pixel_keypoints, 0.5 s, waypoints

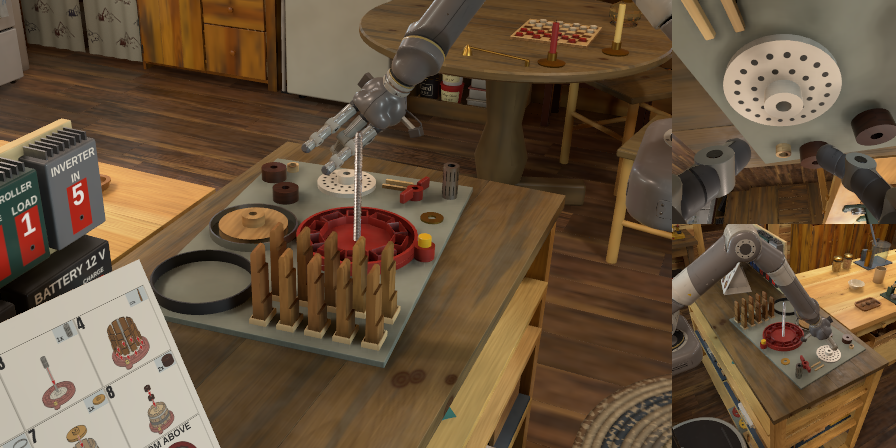R 29 -161 1823, -49 61 63, -58 31 -75, 54, tips 0 -40 176, 30 125 157, 0 37 178, -30 124 157. Base. Camera 806, 1 -89 -46

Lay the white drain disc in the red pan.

R542361513522410514501425511t500500500i500500500m500500500r500500500 B500500500
